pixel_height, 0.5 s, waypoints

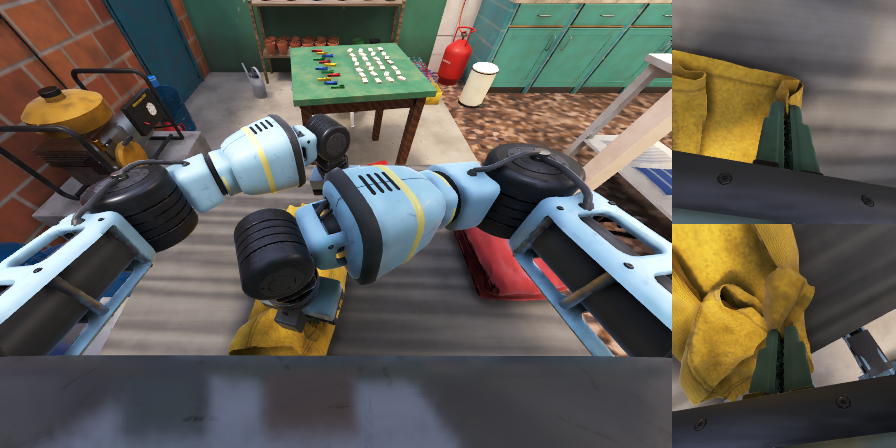R -38 410 101, 13 99 -5, 95 -13 -27, 3. L 18 457 384, 17 98 -2, 98 -17 -12, 3. Base. Head 0 54. Camera 502, 0 81 59, 100 0 0

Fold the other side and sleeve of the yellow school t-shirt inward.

R294314070496525490499 L335208037498500484498 B500500500 E500499
